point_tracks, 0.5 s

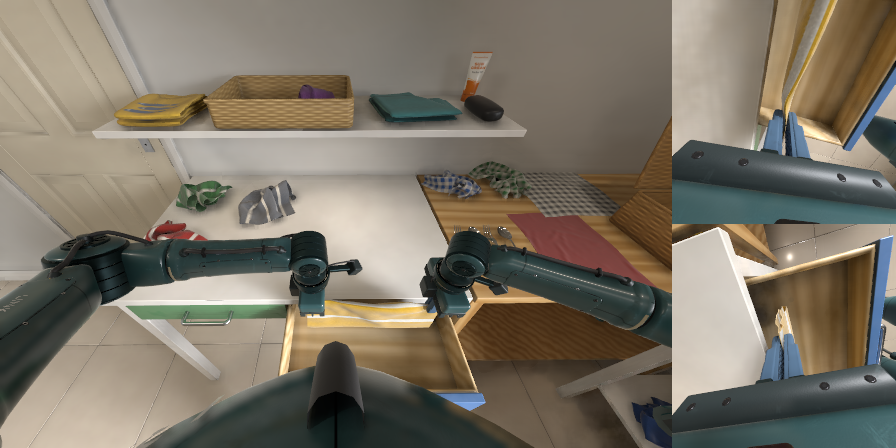R 222 191 554, 0 67 74, 1 74 -67, 3. L -47 187 554, 0 66 75, 2 75 -66, 6. Base. Head 0 43. Camera 1403, 0 -73 -68
0: (448.3, 279.3, 0.465)
1: (429.0, 300.2, 0.562)
2: (431.8, 310.0, 0.546)
10: (311.4, 278.2, 0.464)
11: (314.7, 308.9, 0.545)
12: (315.2, 297.9, 0.563)
base: (0.000, 0.000, 0.000)
head: (0.000, 0.750)

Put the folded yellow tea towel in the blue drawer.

0: (445.6, 281.1, 0.478)
1: (427.8, 303.7, 0.570)
2: (430.1, 311.8, 0.556)
10: (311.8, 280.3, 0.476)
11: (314.9, 311.9, 0.554)
12: (315.4, 300.7, 0.573)
head: (0.002, 0.748)
